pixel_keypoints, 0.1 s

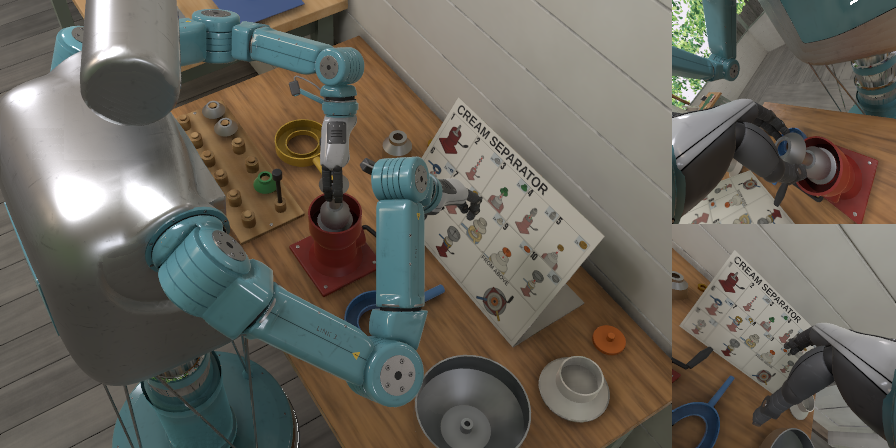R 180 0 1308, 1 61 80, 86 -41 30, 96, tips 15 -12 123, 21 106 124, 4 106 125. L -6 -78 1433, 1 62 79, 0 -79 62, 53, tips 16 -11 125, 21 -79 126, 4 -79 125. Base. Camera 1333, -1 -61 -80

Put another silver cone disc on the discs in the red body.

R609431500 L495377506496425502496459509t500496500i500502500m500501500
